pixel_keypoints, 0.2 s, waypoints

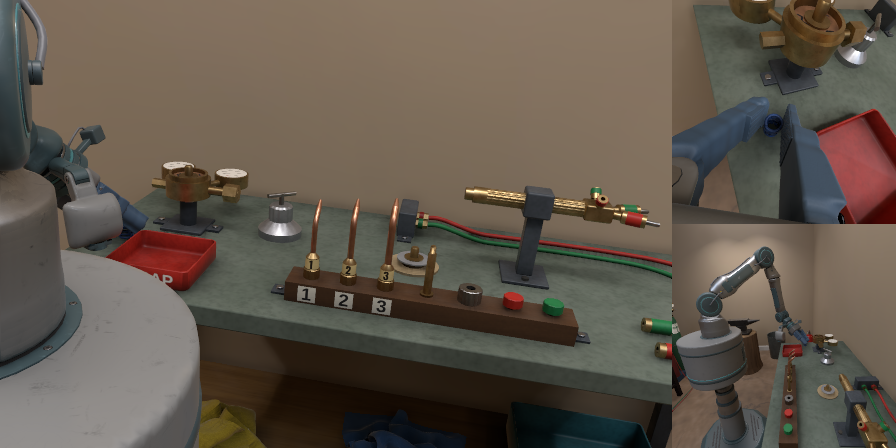R -311 -4 994, 45 47 76, 72 31 -62, 20. Camera 404, 9 -93 -36

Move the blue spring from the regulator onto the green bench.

R241435500289487508310505492
